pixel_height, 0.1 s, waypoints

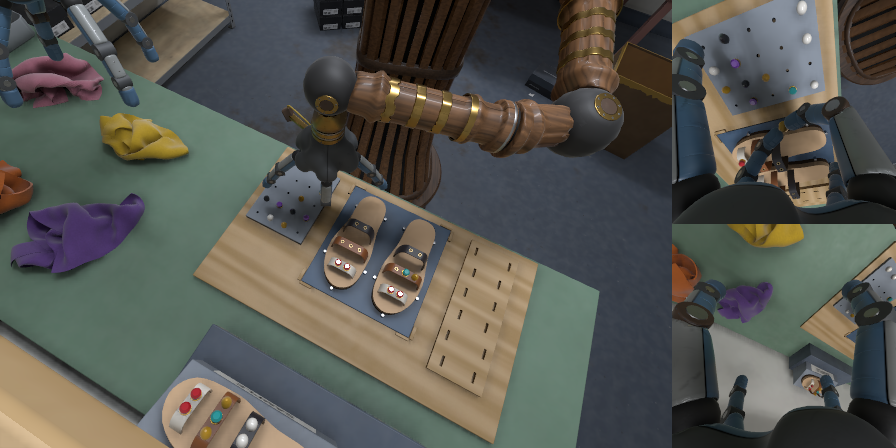R -380 392 442, -3 96 -28, 80 -14 -58, 195, tips 0 -110 179, 109 0 179, 0 109 179, -109 0 179. L 11 633 388, 0 100 0, -2 0 100, 10, tips 0 15 162, 131 0 169, 0 -15 162, -133 0 168. Camera 743, 5 91 42, 100 -6 0

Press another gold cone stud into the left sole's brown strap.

R088070350500500500500t500500500m500500500 L340201113500502499496t500499499i499500500m500501500r503500502
